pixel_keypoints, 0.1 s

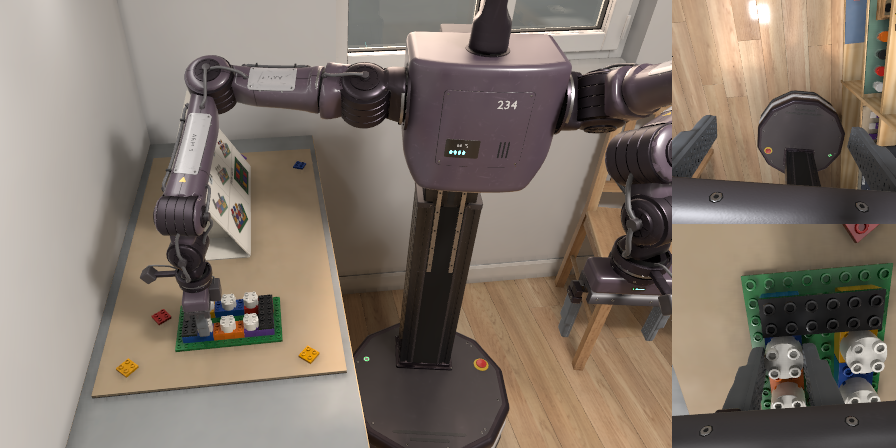R -275 208 1147, 0 78 62, -13 -61 78, 30. L 397 153 802, 0 78 62, -100 -4 5, 110. Base. Camera 1730, 0 -78 -62

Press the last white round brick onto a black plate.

R360585500368665494369629505 L797564501724650500814656500 B500500500
